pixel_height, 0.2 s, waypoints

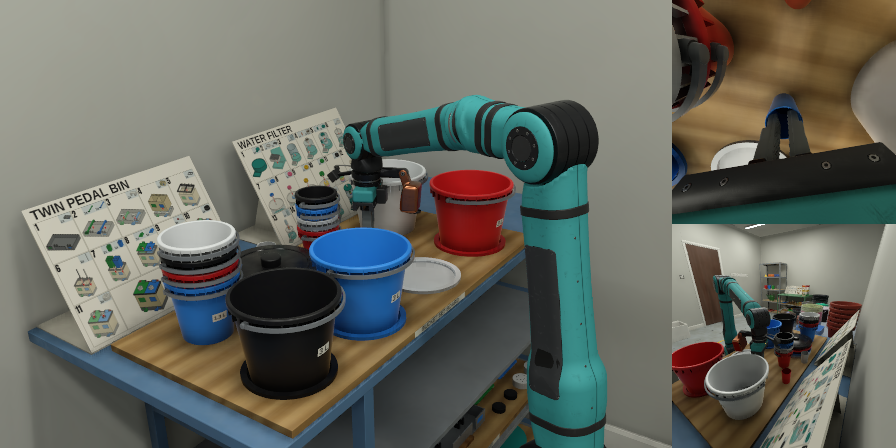R 50 648 1563, 1 100 0, 24 0 97, 12. Camera 722, -2 37 93, 100 4 0

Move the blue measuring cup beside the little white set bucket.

R368231072500500500495
